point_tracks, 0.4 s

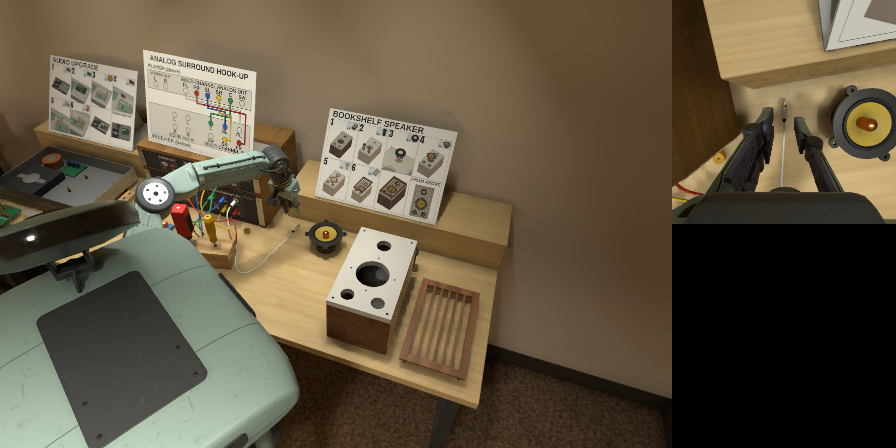R -150 -54 1536, 13 55 82, 86 35 -37, 26. Base. Camera 1921, 1 -73 -68
0: (283.4, 185.4, 1.437)
1: (285.6, 205.0, 1.544)
2: (296.8, 209.5, 1.527)
base: (0.000, 0.000, 0.000)

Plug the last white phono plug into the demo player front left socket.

0: (283.6, 188.0, 1.444)
1: (285.8, 207.3, 1.551)
2: (296.9, 211.9, 1.534)
